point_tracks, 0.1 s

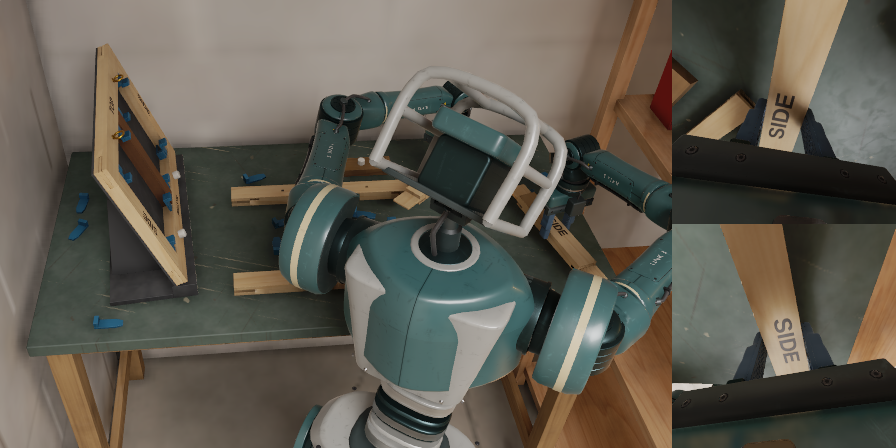R 474 12 1615, -4 74 67, 93 -22 30, 42. L 252 -121 1741, -4 74 68, 73 48 -48, 42. Base. Camera 1149, 4 -74 -67
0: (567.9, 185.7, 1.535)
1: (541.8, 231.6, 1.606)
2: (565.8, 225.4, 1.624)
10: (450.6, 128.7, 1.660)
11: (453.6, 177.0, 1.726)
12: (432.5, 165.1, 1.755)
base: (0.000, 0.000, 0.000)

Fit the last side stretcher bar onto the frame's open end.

0: (567.8, 185.5, 1.534)
1: (543.6, 230.9, 1.607)
2: (563.9, 225.7, 1.622)
10: (450.6, 128.5, 1.658)
11: (451.9, 175.8, 1.727)
12: (434.2, 165.8, 1.752)
base: (-0.002, -0.006, 0.094)
